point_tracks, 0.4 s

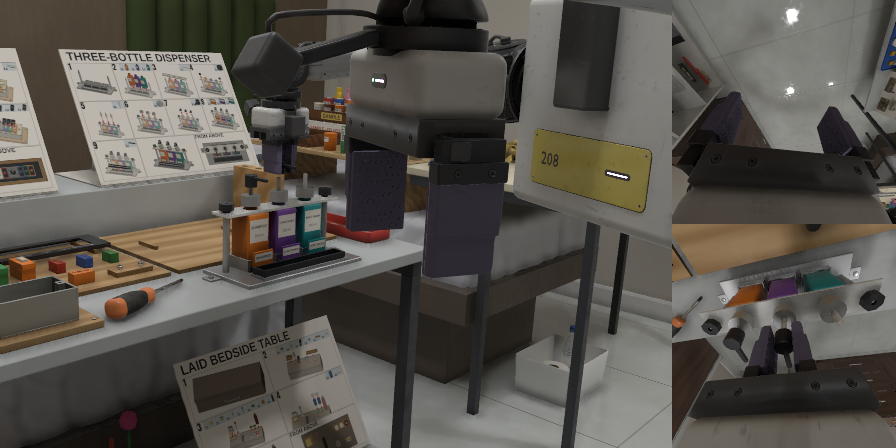R -101 -104 1377, -5 97 23, 69 -14 71, 21. L 45 3 457, -4 97 23, -38 -23 90, 94. Base. Camera 400, 4 -97 -23
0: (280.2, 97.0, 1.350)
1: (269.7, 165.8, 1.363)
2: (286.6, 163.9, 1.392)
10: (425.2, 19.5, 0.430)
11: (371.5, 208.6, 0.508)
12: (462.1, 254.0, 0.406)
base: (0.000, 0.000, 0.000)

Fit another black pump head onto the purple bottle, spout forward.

0: (280.1, 98.4, 1.350)
1: (274.0, 166.6, 1.371)
2: (282.3, 165.7, 1.385)
10: (425.1, 19.3, 0.430)
11: (371.3, 208.4, 0.508)
12: (461.9, 253.8, 0.406)
